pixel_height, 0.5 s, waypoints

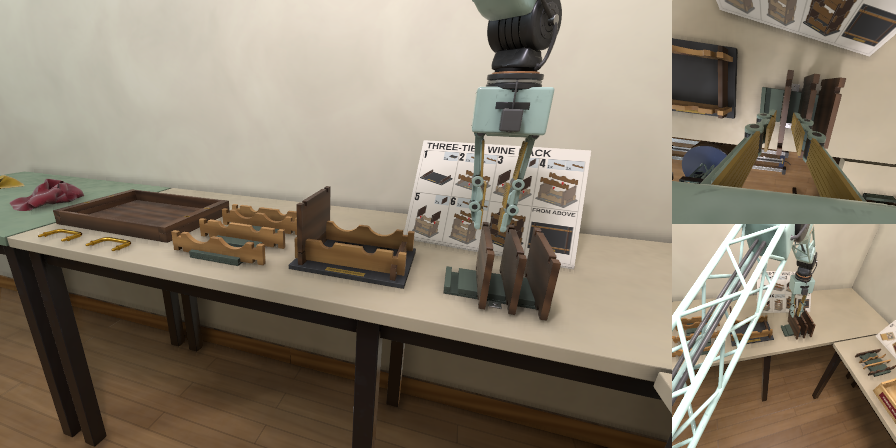R 312 216 670, 0 100 0, 95 0 -33, 32. Base. Camera 377, 0 33 94, 100 -1 0

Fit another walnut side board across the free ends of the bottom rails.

R486240109 B500500500
